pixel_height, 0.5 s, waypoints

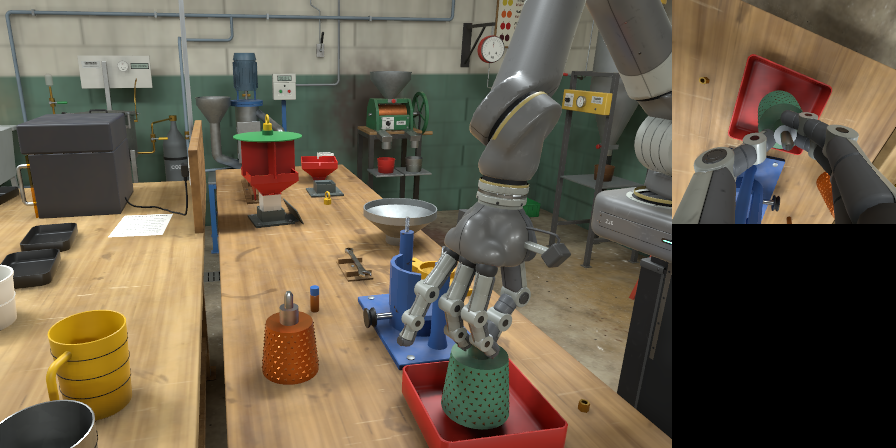R 190 350 626, -8 100 -4, -88 -9 -47, 21, tips 0 -22 175, 30 4 177, 0 22 178, -30 94 177. Camera 486, 0 30 95, 100 0 0

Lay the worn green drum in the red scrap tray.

R477341120500500500485t500518493i500495498m500480492r500500500
